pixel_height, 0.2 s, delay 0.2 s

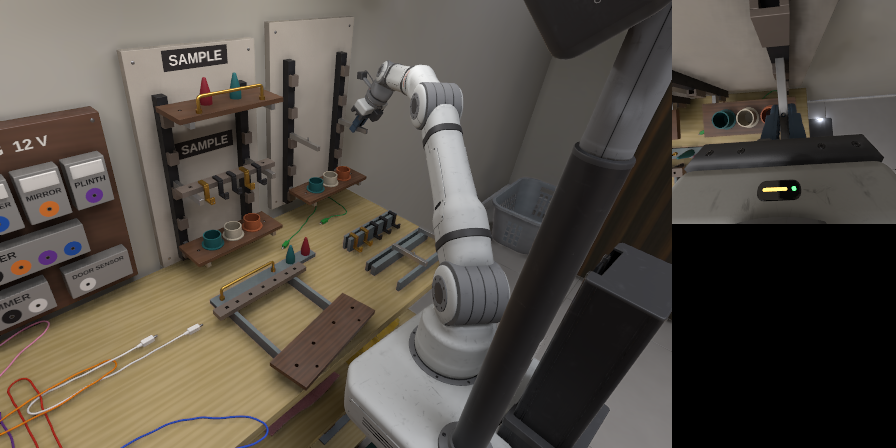R 102 497 1330, -37 86 35, 68 0 73, 11. Base. Camera 793, 4 55 83, 100 -8 0

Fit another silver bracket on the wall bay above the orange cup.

R354127296500500500515 B500500500
